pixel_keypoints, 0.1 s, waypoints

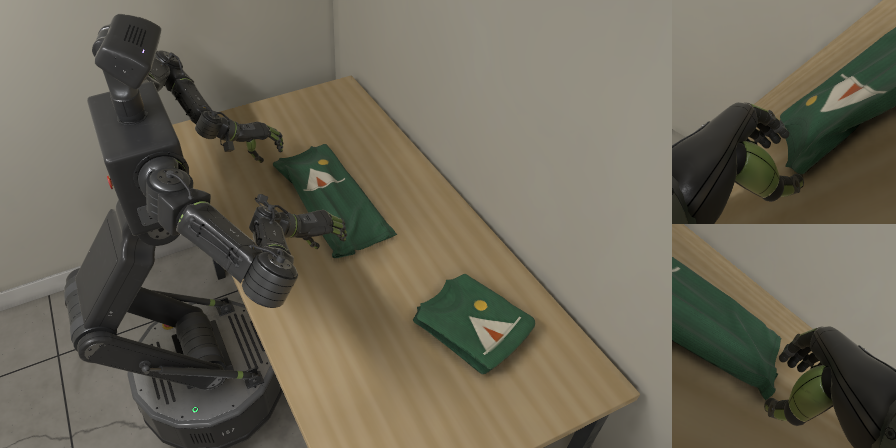R -25 37 1643, 33 55 77, 84 -54 3, 52, tips 15 14 124, 21 80 125, 4 80 125, -13 81 122, -27 83 109. L -206 -221 1913, 34 57 75, -85 52 -1, 52, tips 15 -14 124, 21 -80 125, 4 -81 126, -12 -81 122, -28 -83 109. Base. Camera 1261, -3 -71 -71

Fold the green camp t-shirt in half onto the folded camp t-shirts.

R477469490481520489500500492t500500500i500500500m500499500r500500500l500500500 L419342492424390492442378492t500500500i500500500m500500500r500500500l500500500 B500499500
